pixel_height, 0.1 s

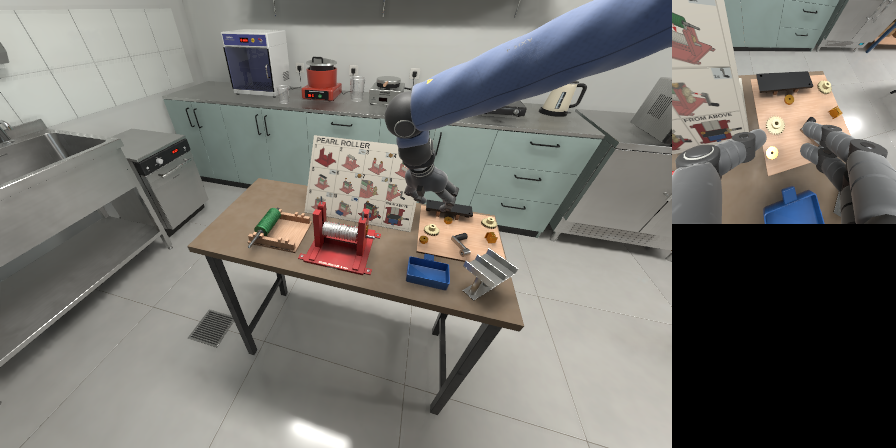R 302 473 692, 45 81 38, 81 -19 -55, 45, tips 0 -34 176, 15 34 178, -15 33 178. Base. Head 2 39. Camera 649, 0 63 77, 100 0 0

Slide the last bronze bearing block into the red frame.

R448203161500519499499t500500500i500500500m500500500 B500500500
